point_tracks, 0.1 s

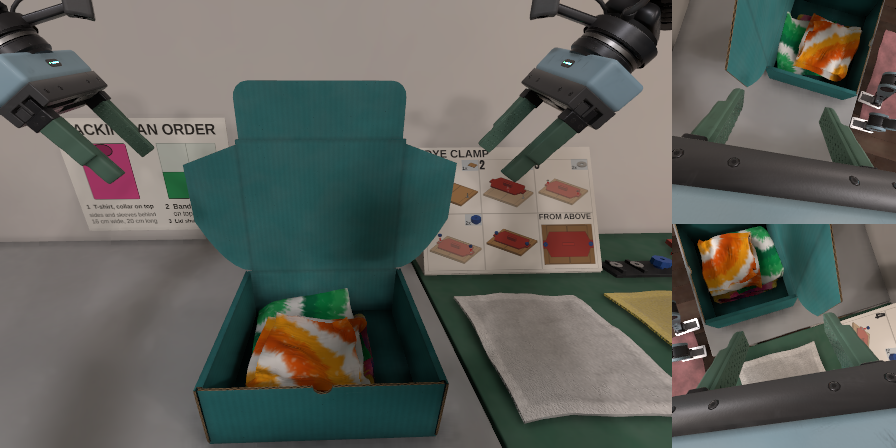R 212 -89 384, -53 66 53, 9 -58 81, 80. L -259 -83 372, 52 68 51, 13 52 -84, 80. Base. Head 0 24. Camera 392, 0 -91 -41
0: (593.5, 64.2, 0.320)
1: (516.8, 170.1, 0.343)
2: (488.1, 139.1, 0.424)
10: (24.1, 63.5, 0.311)
11: (105.1, 171.3, 0.330)
12: (142.1, 143.7, 0.415)
base: (0.000, 0.000, 0.000)
head: (0.000, 0.419)

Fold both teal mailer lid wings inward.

0: (586.7, 65.0, 0.338)
1: (517.1, 166.5, 0.355)
2: (485.4, 136.6, 0.443)
10: (29.8, 65.6, 0.326)
11: (105.8, 169.1, 0.340)
12: (145.5, 140.9, 0.430)
